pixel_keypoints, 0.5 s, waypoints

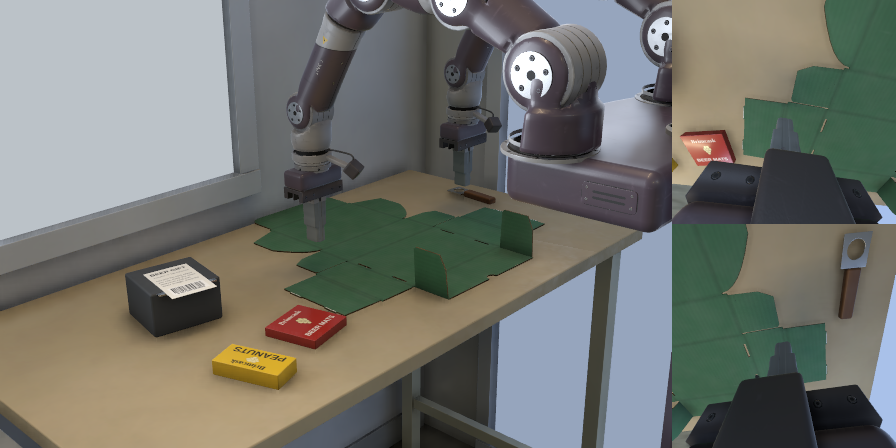R 262 -93 1835, 3 94 34, 72 -26 65, 0. L -36 17 1565, 4 94 34, 72 -26 64, 0. Base. Camera 1426, -3 -94 -35

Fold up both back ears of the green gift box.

R613392532608475531616470533 L458470529466559530456566528 B500499501
